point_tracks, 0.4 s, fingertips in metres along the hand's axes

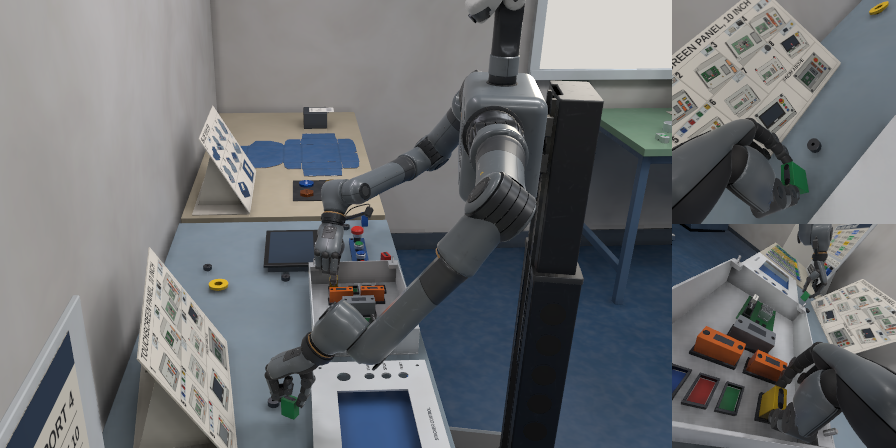R -9 137 1842, -2 92 40, -25 38 -89, 13, tips 16 26 123, 25 66 125, 6 44 63, -14 43 56. L -91 339 1358, 0 91 41, 98 8 -17, 13, tips 17 -26 123, 25 -66 125, 6 -45 63, -14 -42 56. Base. Camera 928, 1 -91 -41
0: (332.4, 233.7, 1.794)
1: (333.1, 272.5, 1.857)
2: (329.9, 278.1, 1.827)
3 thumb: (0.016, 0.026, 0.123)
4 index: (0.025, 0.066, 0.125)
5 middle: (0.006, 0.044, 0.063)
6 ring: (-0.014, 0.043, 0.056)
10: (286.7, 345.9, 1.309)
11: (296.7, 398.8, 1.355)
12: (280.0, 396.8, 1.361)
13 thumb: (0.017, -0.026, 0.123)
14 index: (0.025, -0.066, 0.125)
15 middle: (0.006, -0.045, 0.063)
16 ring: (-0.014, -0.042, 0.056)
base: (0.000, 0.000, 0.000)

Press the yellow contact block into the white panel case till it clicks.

0: (332.2, 234.5, 1.796)
1: (332.4, 274.3, 1.852)
2: (330.5, 277.7, 1.834)
3 thumb: (0.019, 0.039, 0.120)
4 index: (0.024, 0.053, 0.121)
5 middle: (0.006, 0.044, 0.064)
6 ring: (-0.013, 0.043, 0.056)
10: (286.5, 346.2, 1.308)
11: (293.1, 398.7, 1.356)
12: (283.1, 397.4, 1.360)
13 thumb: (0.020, -0.041, 0.119)
14 index: (0.024, -0.051, 0.120)
15 middle: (0.006, -0.045, 0.064)
16 ring: (-0.013, -0.042, 0.056)
